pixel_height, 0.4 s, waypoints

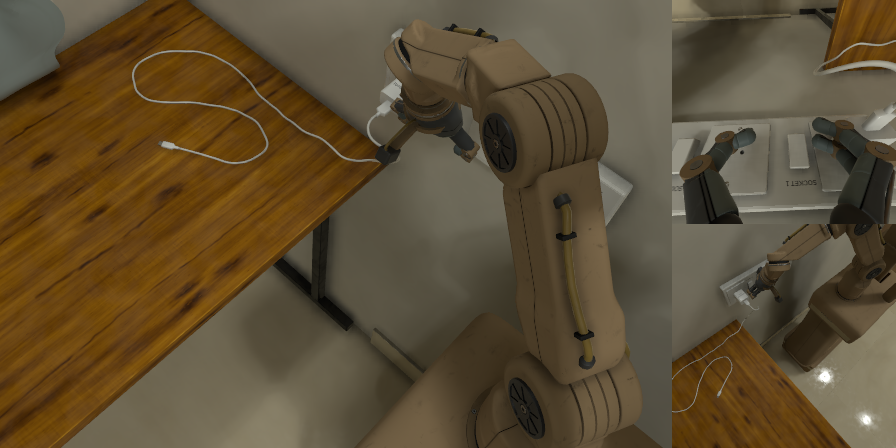R 164 726 582, 26 92 30, -73 -2 68, 52, tips 0 -34 111, 10 32 111, -10 33 111. Camera 932, 3 85 52, 100 -4 0

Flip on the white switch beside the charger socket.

R450145190500501498501t500500499i500500500m500500500
